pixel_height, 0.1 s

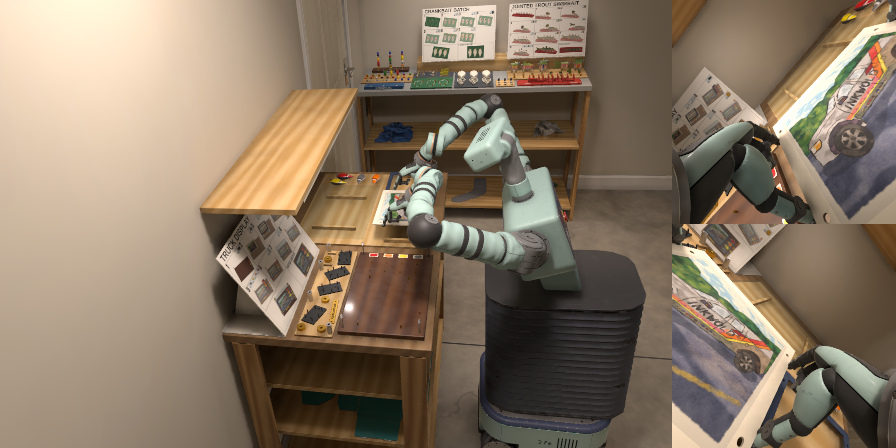R 163 998 1802, -2 100 0, -97 -2 23, 59, tips 11 -8 102, 12 90 103, 5 37 62. L 109 997 1568, -2 100 0, 98 1 -22, 58, tips 10 8 102, 12 -90 103, 5 -37 62. Base. Camera 1085, -5 53 85, 100 10 0

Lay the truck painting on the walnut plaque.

R407189087500499500499t506501500i505501501m500500500 L398223089500501500498t507499500i507502501m500500500 B501515500
